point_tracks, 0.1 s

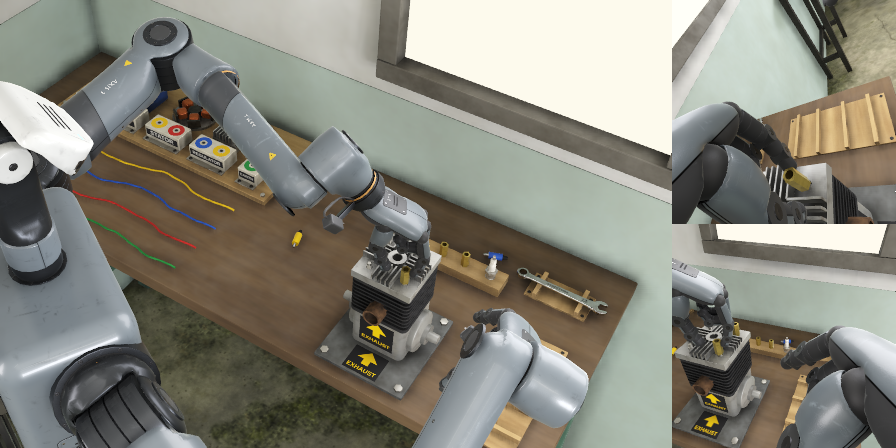R 176 169 1153, -49 35 79, 54 -60 60, 71, tips 16 -13 122, 29 105 124, 6 44 75, -13 40 66. L 97 62 1335, -2 70 72, -100 -6 3, 13, tips 17 -27 124, 26 -70 126, 6 -44 74, -13 -40 66. Base. Camera 1219, 2 -70 -72
0: (528.3, 327.2, 1.058)
1: (451.9, 374.6, 1.126)
2: (482.5, 327.6, 1.180)
3: (0.016, -0.013, 0.122)
4: (0.029, 0.105, 0.124)
5: (0.006, 0.044, 0.075)
6: (-0.013, 0.040, 0.066)
10: (404.2, 207.7, 1.249)
11: (387.4, 262.5, 1.335)
12: (409.0, 263.8, 1.334)
13: (0.017, -0.027, 0.124)
14: (0.026, -0.070, 0.126)
15: (0.006, -0.044, 0.074)
16: (-0.013, -0.040, 0.066)
base: (0.000, 0.000, 0.000)

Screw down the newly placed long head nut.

0: (527.9, 327.1, 1.057)
1: (451.6, 374.5, 1.125)
2: (482.0, 327.6, 1.180)
10: (394.1, 210.7, 1.244)
11: (378.3, 265.5, 1.331)
12: (398.6, 266.8, 1.330)
14: (0.026, -0.065, 0.125)
15: (0.006, -0.043, 0.074)
